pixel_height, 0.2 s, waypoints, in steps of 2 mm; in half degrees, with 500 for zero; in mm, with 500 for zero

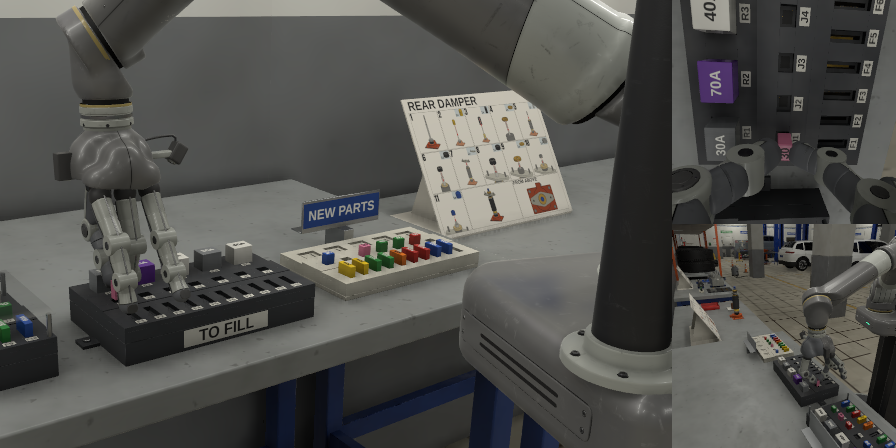R -248 373 989, 5 100 -7, 62 -8 -78, 4, tips 0 -14 174, 30 103 173, 0 13 177, -30 94 176. Camera 1317, 1 29 96, 100 -4 0

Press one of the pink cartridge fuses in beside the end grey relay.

R115276469502500501496t500531481i500506496m500451465r500500500
